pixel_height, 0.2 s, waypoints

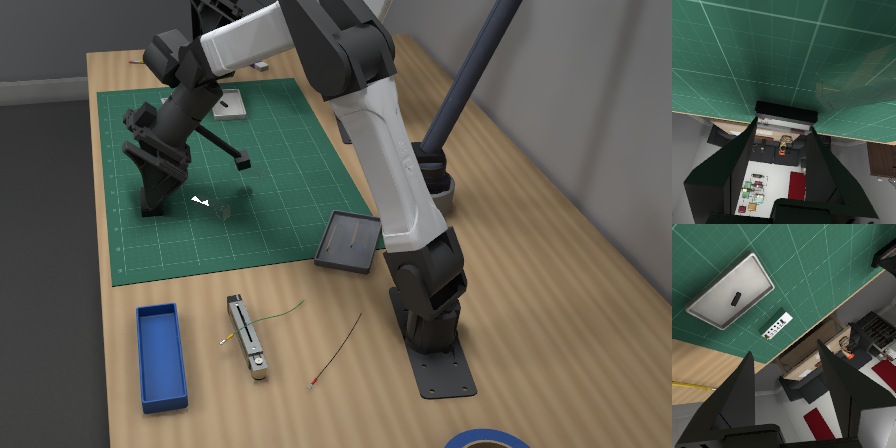R -188 543 1278, -51 79 -35, 0 -41 -91, 75. L -245 635 952, -62 77 -14, 22 0 -98, 59. Camera 660, 3 58 81, 100 -6 0

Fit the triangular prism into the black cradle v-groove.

R216052118 L153190026500500500516
